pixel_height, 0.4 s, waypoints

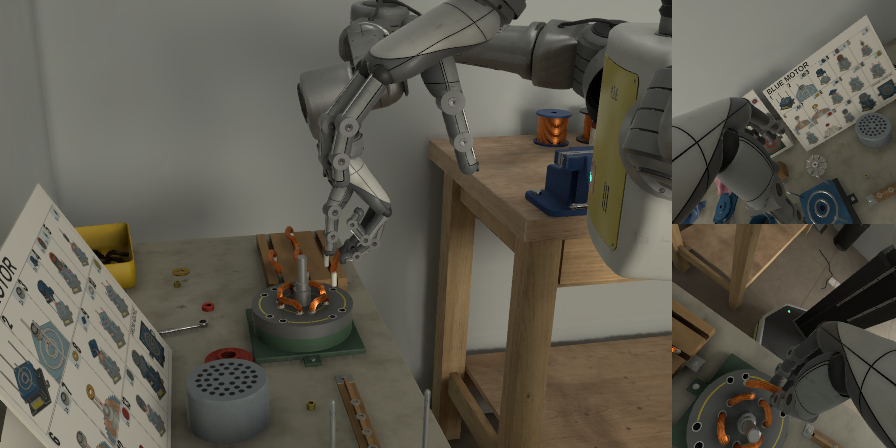R 6 434 1052, -39 92 -9, 90 40 18, 3, tips 17 40 134, 26 60 135, 6 60 136, -11 47 60. L 59 191 669, 0 100 0, 97 0 24, 104, tips 9 10 133, 25 -112 135, 6 -113 135, -11 -113 131. Base. Camera 566, 0 35 94, 100 0 0

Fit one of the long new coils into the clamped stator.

R338266104500500500497t500514496i498493498m500495498r500499500 L401161375500500500500 B500500500
